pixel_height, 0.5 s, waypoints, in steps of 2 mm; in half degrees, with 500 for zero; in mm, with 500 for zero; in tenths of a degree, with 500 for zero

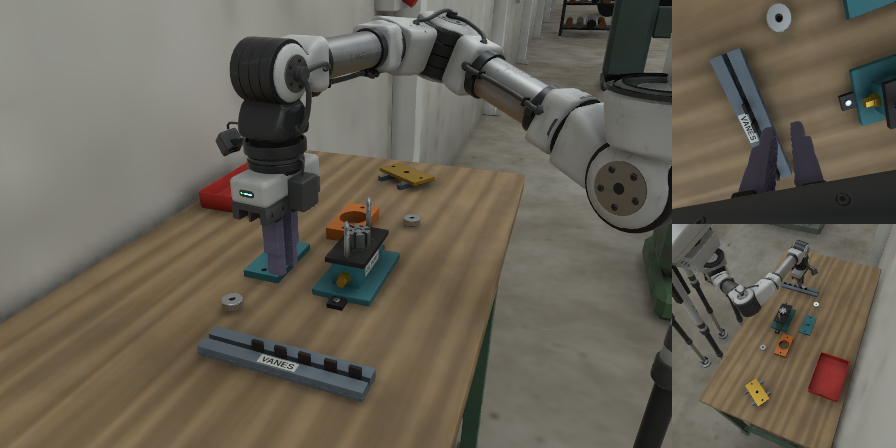R -71 321 570, 0 100 -1, 48 1 87, 15. Base. Camera 1316, -1 43 90, 100 2 0

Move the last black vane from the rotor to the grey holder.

R343185512500546499500 B500500500
